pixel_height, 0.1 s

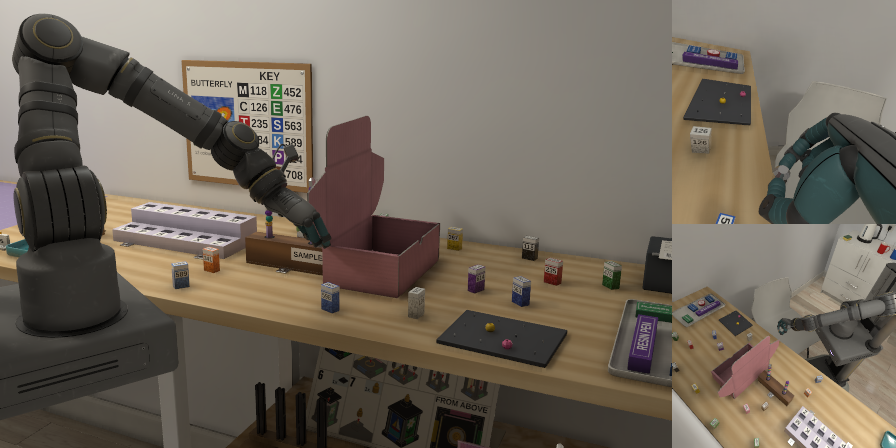R -25 370 1139, 41 88 24, 50 0 -87, 4, tips 15 26 90, 15 48 91, 6 37 53. Base. Camera 498, 0 28 96, 100 1 0

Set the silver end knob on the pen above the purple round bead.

R286231138495501508496t500504499i501495498m500500500 B500500500
